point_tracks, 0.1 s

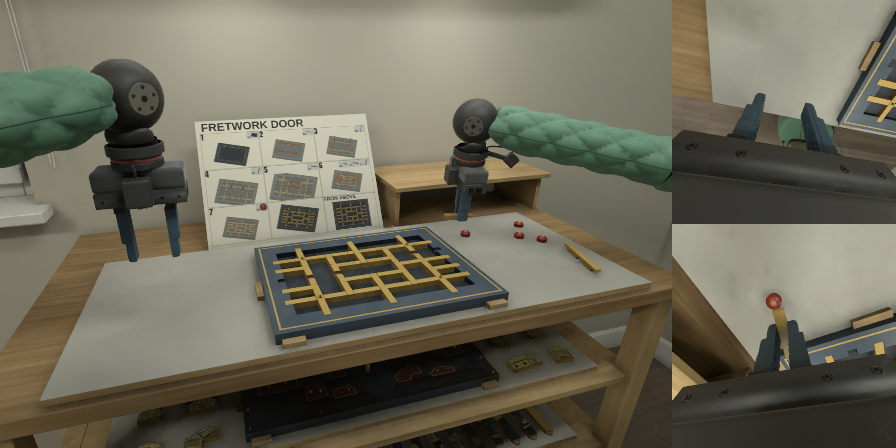R 281 -23 929, 0 88 48, 6 48 -88, 11. L -258 36 588, 0 92 38, 96 -11 25, 45. Base. Camera 416, -1 -92 -39
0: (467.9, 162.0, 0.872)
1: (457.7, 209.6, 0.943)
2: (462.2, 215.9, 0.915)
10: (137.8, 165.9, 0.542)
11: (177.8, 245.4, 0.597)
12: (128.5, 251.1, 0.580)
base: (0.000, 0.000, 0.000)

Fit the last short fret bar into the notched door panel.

0: (456.4, 165.9, 0.843)
1: (447.5, 216.8, 0.906)
2: (451.0, 220.8, 0.888)
10: (137.7, 166.3, 0.542)
11: (177.7, 245.8, 0.597)
12: (128.5, 251.5, 0.580)
